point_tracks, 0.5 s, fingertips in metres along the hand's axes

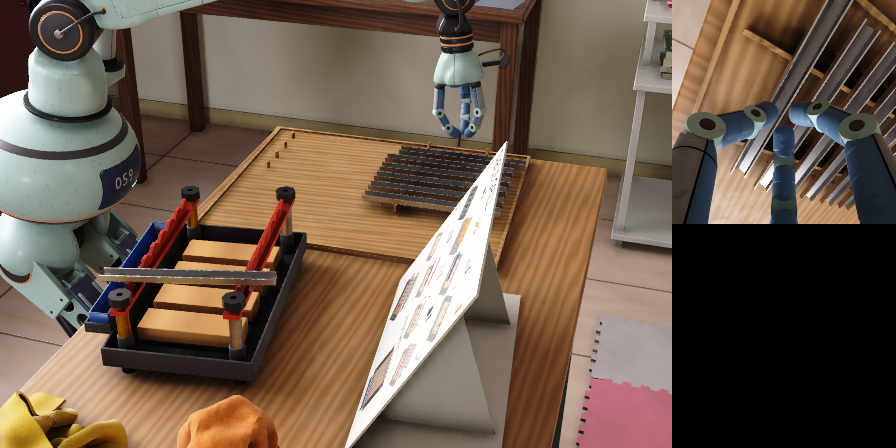R 237 -178 1805, 11 93 36, -30 38 -87, 11, tips 0 -14 147, 12 7 146, -12 7 147. Base. Camera 1585, -1 -87 -48
0: (457.6, 64.7, 1.762)
1: (463.5, 125.5, 1.819)
2: (460.3, 130.4, 1.791)
3 thumb: (0.000, -0.014, 0.147)
4 index: (0.012, 0.007, 0.146)
5 middle: (-0.012, 0.007, 0.147)
base: (0.000, 0.000, 0.000)

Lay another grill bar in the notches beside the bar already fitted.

0: (457.8, 66.3, 1.764)
1: (464.0, 126.9, 1.821)
2: (460.9, 131.9, 1.794)
4 index: (0.011, 0.007, 0.146)
5 middle: (-0.011, 0.007, 0.147)
